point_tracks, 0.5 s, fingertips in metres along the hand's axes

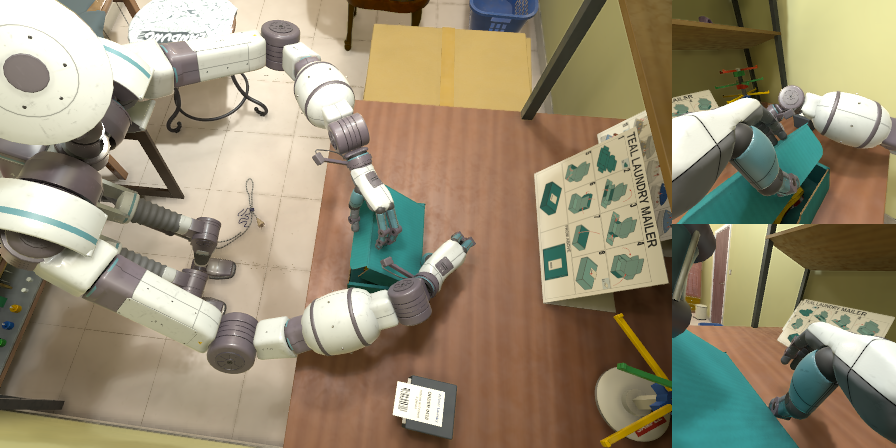R 292 68 1093, 21 -11 97, 80 -56 -23, 65, tips 21 15 153, 30 101 155, 6 101 154. L 82 24 1014, -6 83 56, -70 -43 56, 66, tips 21 -15 153, 30 -102 155, 6 -101 154. Base. Camera 1881, -3 -42 -91
0: (444.6, 256.4, 0.976)
1: (428.7, 256.5, 1.103)
2: (455.6, 239.4, 1.083)
3 thumb: (0.021, 0.015, 0.153)
4 index: (0.030, 0.101, 0.155)
5 middle: (0.006, 0.101, 0.154)
10: (373.0, 190.9, 0.947)
11: (355.0, 224.9, 1.038)
12: (380.6, 240.1, 0.989)
13 thumb: (0.021, -0.015, 0.153)
14 index: (0.030, -0.102, 0.155)
15 middle: (0.006, -0.101, 0.154)
base: (0.000, 0.000, 0.000)

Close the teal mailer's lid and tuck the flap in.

0: (444.8, 256.9, 0.977)
1: (428.8, 256.8, 1.104)
2: (455.7, 239.7, 1.084)
10: (371.4, 202.5, 0.999)
11: (358.1, 235.6, 1.087)
12: (378.7, 247.8, 1.043)
13 thumb: (0.020, -0.016, 0.153)
14 index: (0.030, -0.101, 0.155)
